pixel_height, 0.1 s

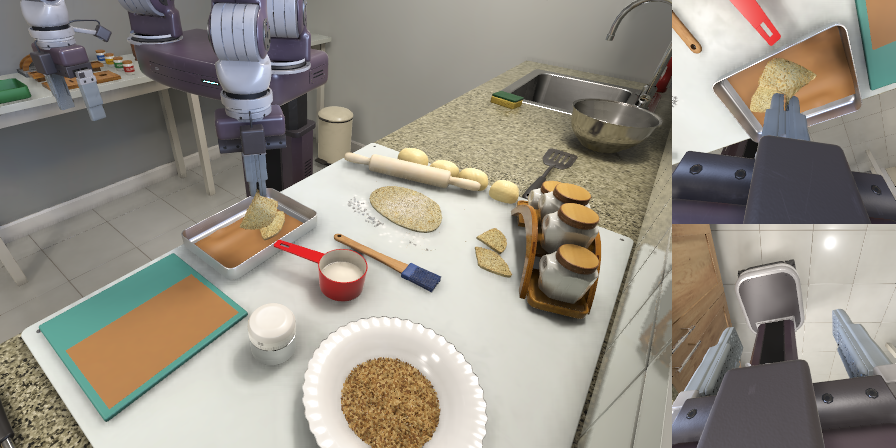R -519 305 775, 0 100 0, -87 0 49, 94. L -114 325 525, 1 100 1, -97 1 -25, 3. Base. Camera 458, 2 60 80, 100 -4 0

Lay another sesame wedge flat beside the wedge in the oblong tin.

R080107152500500500500 L231197112500508501503
